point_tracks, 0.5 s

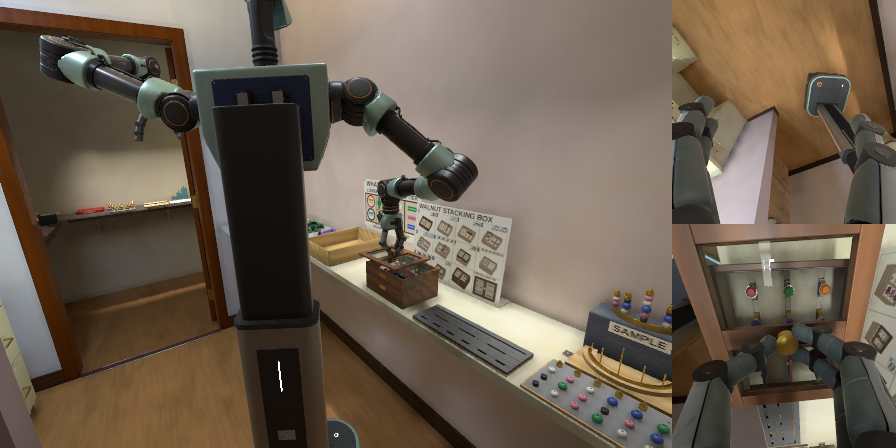R 213 99 1166, 9 95 29, 86 -22 46, 12, tips 0 -14 144, 12 15 146, -12 13 146. L -664 -328 1166, 5 96 26, 100 -5 0, 126, tips 0 75 145, 12 -74 147, -12 -74 147. Base. Camera 569, -5 -96 -26
0: (390.5, 218.6, 1.131)
1: (388.5, 250.4, 1.159)
2: (395.0, 248.2, 1.173)
3: (0.000, -0.014, 0.144)
4: (0.012, 0.015, 0.146)
5: (-0.012, 0.013, 0.146)
10: (151.3, 101.3, 1.135)
11: (177.2, 134.4, 1.166)
12: (138.4, 136.4, 1.166)
13: (0.000, 0.075, 0.145)
14: (0.012, -0.074, 0.147)
15: (-0.012, -0.074, 0.147)
base: (0.000, 0.000, 0.000)

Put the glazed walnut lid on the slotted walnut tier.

0: (398.4, 221.2, 1.109)
1: (397.3, 253.2, 1.138)
2: (401.5, 251.8, 1.147)
3: (0.000, -0.001, 0.138)
4: (0.012, 0.004, 0.141)
5: (-0.012, 0.003, 0.142)
10: (151.5, 101.4, 1.136)
11: (177.4, 134.5, 1.167)
12: (138.6, 136.6, 1.167)
